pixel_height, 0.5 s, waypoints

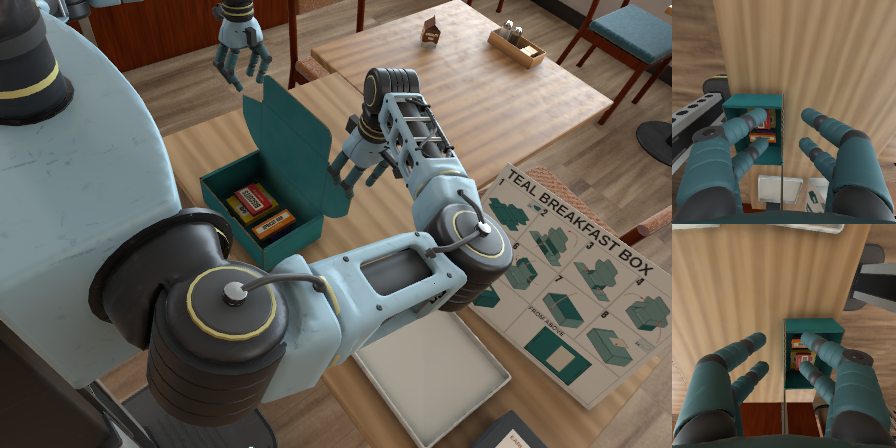R 109 646 587, -11 99 7, -75 -3 -66, 35, tips 18 -26 131, 19 25 131, -19 25 131, -19 -26 131. L -127 645 861, 6 99 -11, 75 3 66, 35, tips 19 26 131, 19 -26 131, -19 -26 131, -19 25 131. Base. Camera 899, 9 80 59, 99 -11 0

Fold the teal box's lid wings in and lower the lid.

R341188202501500499501t500500500i500501500m500501500r500500500 L250102203500500500501t500500500i500500500m500500500r500500500 B500500500
